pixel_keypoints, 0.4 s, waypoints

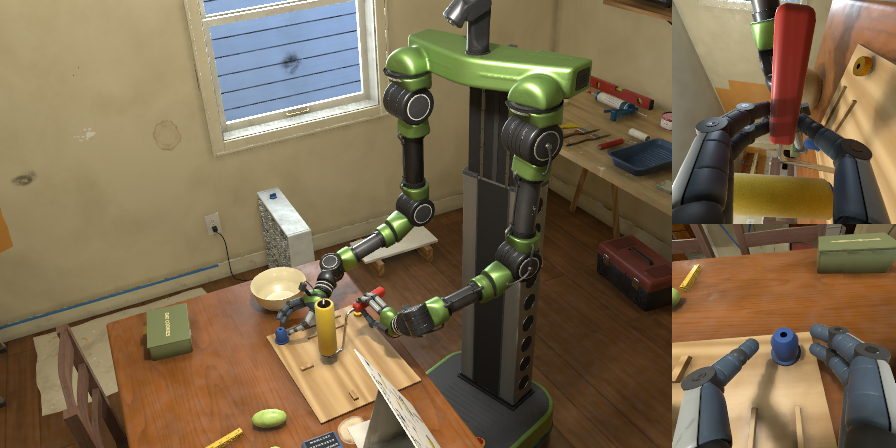R -154 315 2129, -77 63 -8, -44 -43 79, 56, tips 0 -37 145, 12 36 146, -12 36 147. L 82 248 2064, -68 -35 64, 6 85 53, 23, tips 0 20 144, 12 -20 146, -12 -20 146. Base. Camera 2166, -8 -86 -51

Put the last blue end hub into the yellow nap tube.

R476624504451672502442650506t500500500i500500500m500500500 L554646500526625498526614502t500473487i500524490m500524489 B500500500
